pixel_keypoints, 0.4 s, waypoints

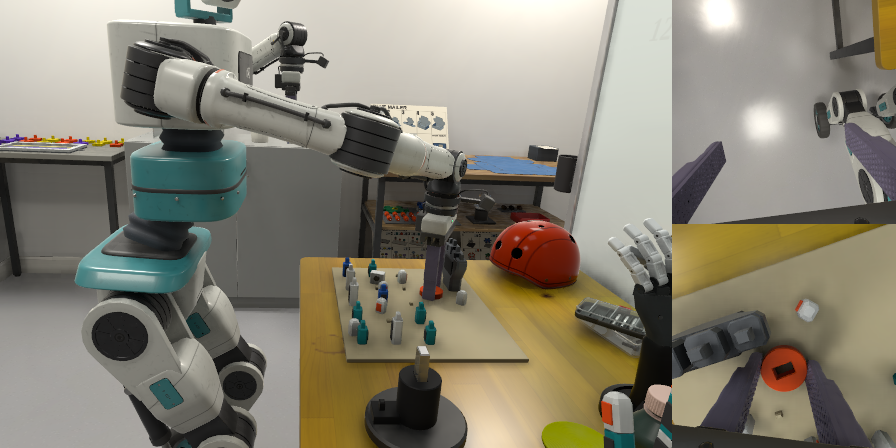R 199 134 994, -5 95 29, -38 25 -89, 47. L -126 -250 1334, -5 96 29, 5 29 -95, 128. Base. Camera 432, 5 -96 -29

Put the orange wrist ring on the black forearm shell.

R601506494597581490592596499 L455298500 B500500500
